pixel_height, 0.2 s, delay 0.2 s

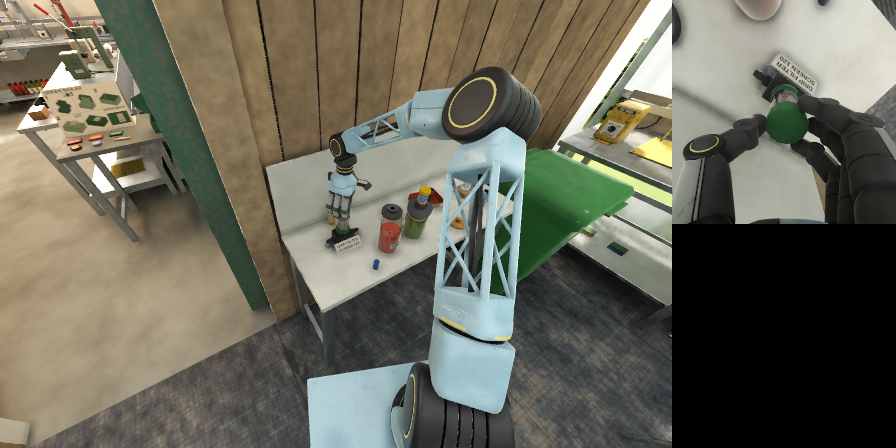R 29 691 759, 0 100 -2, -47 -2 -88, 47, tips 0 -32 176, 30 24 177, 0 38 179, -30 21 176. Camera 876, 0 72 70, 100 0 0

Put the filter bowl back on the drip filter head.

R343209185500590500485t500514496i500497499m500482496r500500500
